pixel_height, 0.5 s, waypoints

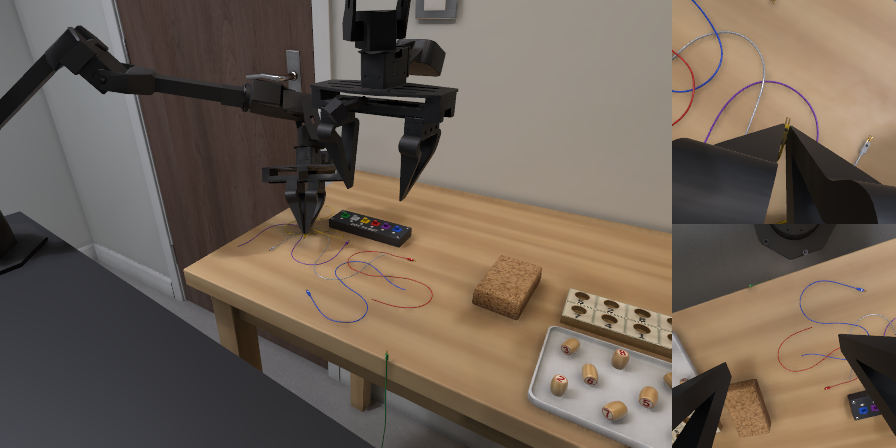R 41 177 436, 1 100 -1, -80 2 59, 66. L -59 338 639, -2 89 -46, -96 11 25, 3. Camera 383, -1 46 89, 100 2 0

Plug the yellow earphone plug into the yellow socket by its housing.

R376182206 L321205081562512483497
